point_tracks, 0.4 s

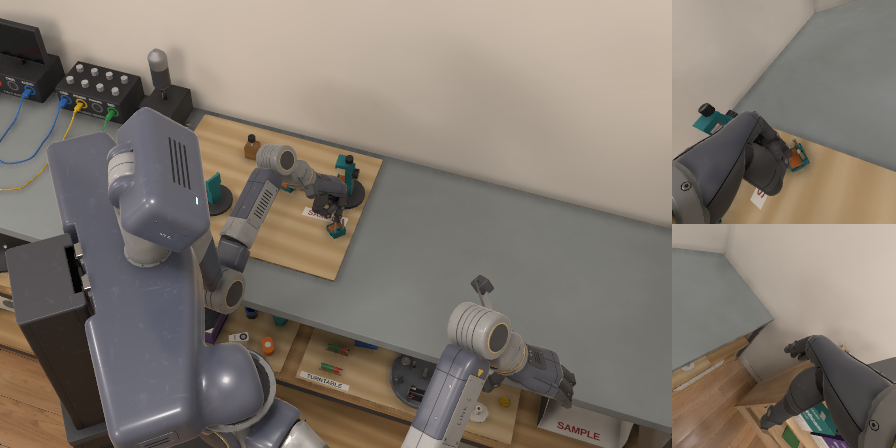R 307 264 1246, -3 62 78, 100 -2 5, 96, tips 15 -12 123, 21 106 124, 4 106 125, -13 107 122, -28 104 102. L -2 -12 1795, 10 78 62, -87 37 -33, 0, tips 21 -44 80, 17 -48 125, 6 -44 74, -10 -40 67, -22 -38 60. Base. Camera 2255, 3 -63 -78
0: (540.8, 348.3, 1.152)
1: (487.9, 385.8, 1.243)
2: (558.0, 383.8, 1.249)
3: (0.015, -0.012, 0.123)
4: (0.021, 0.106, 0.124)
5: (0.004, 0.106, 0.125)
6: (-0.013, 0.107, 0.122)
7: (-0.028, 0.104, 0.102)
10: (329.0, 176.1, 1.720)
11: (330.5, 219.3, 1.791)
12: (337.9, 216.2, 1.798)
13: (0.021, -0.044, 0.080)
14: (0.017, -0.048, 0.125)
15: (0.006, -0.044, 0.074)
16: (-0.010, -0.040, 0.067)
17: (-0.022, -0.038, 0.060)
base: (0.000, 0.000, 0.000)

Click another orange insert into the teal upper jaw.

0: (540.5, 348.8, 1.151)
1: (487.7, 386.2, 1.242)
2: (557.9, 384.2, 1.248)
10: (328.8, 185.3, 1.741)
11: (330.6, 228.0, 1.812)
12: (337.9, 224.8, 1.818)
15: (0.007, -0.044, 0.074)
16: (-0.010, -0.040, 0.066)
